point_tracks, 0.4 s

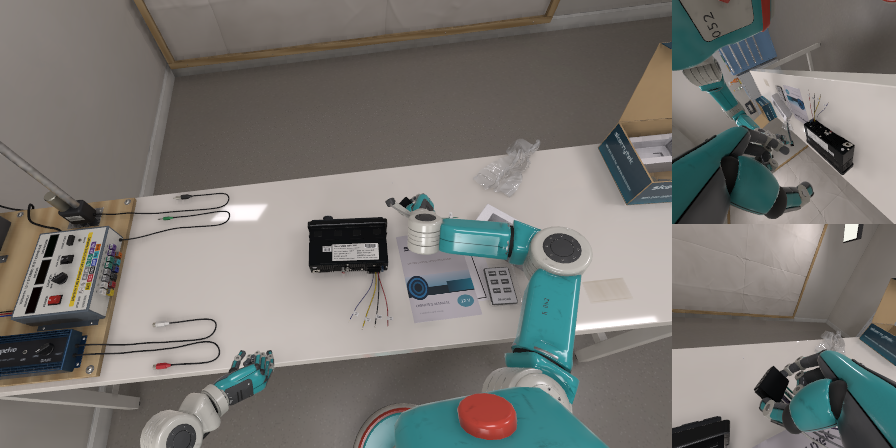R 153 -37 803, -35 5 93, 68 -68 29, 13, tips 10 17 82, 10 51 83, 4 29 43, -7 28 38, -14 28 34. L -130 212 594, -2 -46 89, -100 -1 -4, 20, tips 10 -10 82, 10 -52 83, 4 -29 49, -7 -26 44, -14 -26 40. Camera 808, -7 -49 -87
0: (439.4, 199.9, 0.690)
1: (400.7, 210.9, 0.798)
2: (410.0, 200.9, 0.807)
3: (0.010, 0.017, 0.082)
4: (0.010, 0.051, 0.083)
5: (0.004, 0.029, 0.043)
6: (-0.007, 0.028, 0.038)
7: (-0.014, 0.028, 0.034)
10: (239.1, 424.4, 0.487)
11: (241.9, 354.3, 0.593)
12: (267.1, 354.3, 0.595)
13: (0.010, -0.010, 0.082)
14: (0.010, -0.052, 0.083)
15: (0.004, -0.029, 0.049)
16: (-0.007, -0.026, 0.044)
17: (-0.014, -0.026, 0.040)

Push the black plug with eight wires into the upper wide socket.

0: (422.9, 248.0, 0.640)
1: (394.5, 246.8, 0.756)
2: (402.6, 241.9, 0.759)
3: (0.012, 0.034, 0.077)
4: (0.012, 0.035, 0.079)
5: (0.004, 0.030, 0.042)
6: (-0.007, 0.029, 0.037)
10: (239.2, 424.2, 0.487)
11: (241.7, 354.1, 0.594)
12: (267.3, 354.2, 0.595)
14: (0.010, -0.053, 0.083)
15: (0.004, -0.029, 0.050)
17: (-0.014, -0.026, 0.039)
